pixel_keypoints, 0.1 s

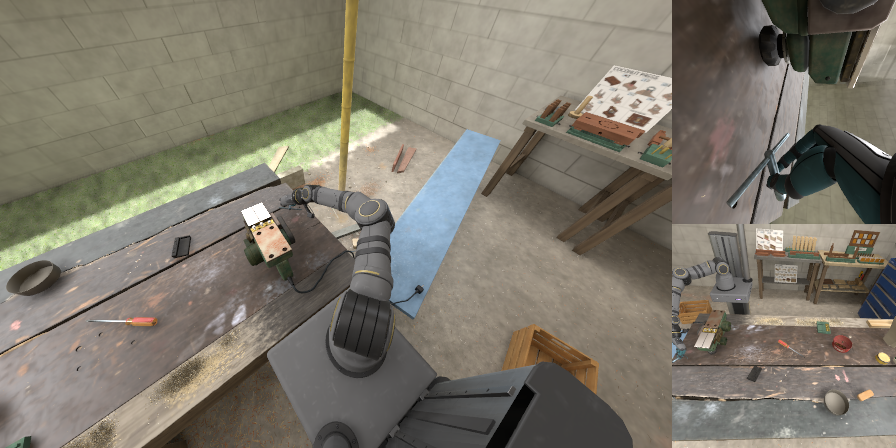R -206 -91 994, -9 3 100, -100 2 -9, 1, tips 12 28 105, 13 46 106, 5 37 53. Base. Head -38 52. Camera 1559, 0 -62 -78

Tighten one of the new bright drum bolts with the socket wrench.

R447454470452460473451460474t501514495i502486495m500500500 B500500500 E500500
